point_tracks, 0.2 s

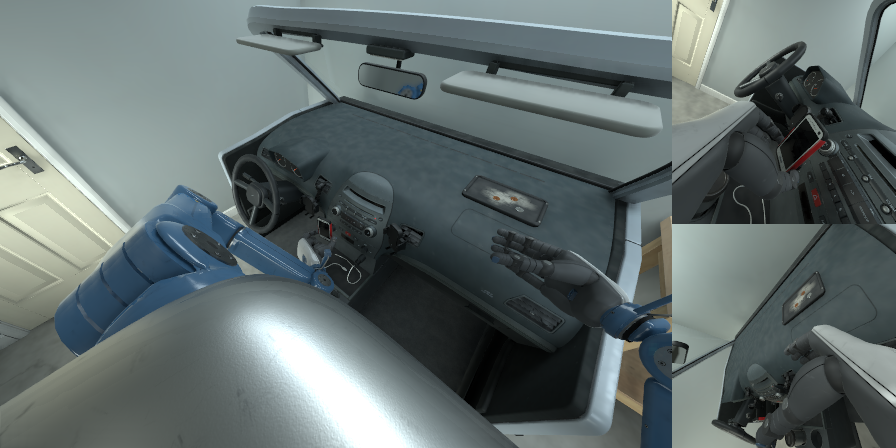R 383 51 516, -78 -37 50, 61 -24 76, 136, tips 21 -15 175, 30 148 177, 6 149 178, -18 150 173, -40 147 146. L -42 52 933, 48 -36 80, 86 35 -36, 33, tips 21 -33 176, 21 -112 178, 9 -64 89, -15 -61 79, -31 -59 72. Camera 1635, 0 -68 -73
0: (569.4, 270.1, 0.456)
1: (499.7, 257.3, 0.457)
2: (502.7, 235.5, 0.575)
3: (0.021, -0.015, 0.175)
4: (0.030, 0.148, 0.177)
5: (0.006, 0.149, 0.178)
6: (-0.018, 0.150, 0.173)
7: (-0.040, 0.147, 0.146)
10: (308.1, 248.5, 0.838)
11: (330.2, 237.8, 0.923)
12: (319.5, 233.0, 0.943)
13: (0.021, -0.033, 0.176)
14: (0.021, -0.112, 0.178)
15: (0.009, -0.064, 0.089)
16: (-0.015, -0.061, 0.079)
17: (-0.031, -0.059, 0.072)

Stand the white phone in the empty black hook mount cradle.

0: (569.3, 270.1, 0.456)
1: (499.7, 257.2, 0.457)
2: (502.7, 235.4, 0.576)
10: (302.7, 242.1, 0.865)
11: (320.1, 230.0, 0.961)
12: (312.2, 227.5, 0.971)
13: (0.024, -0.063, 0.168)
14: (0.024, -0.082, 0.172)
15: (0.009, -0.063, 0.089)
17: (-0.030, -0.059, 0.072)
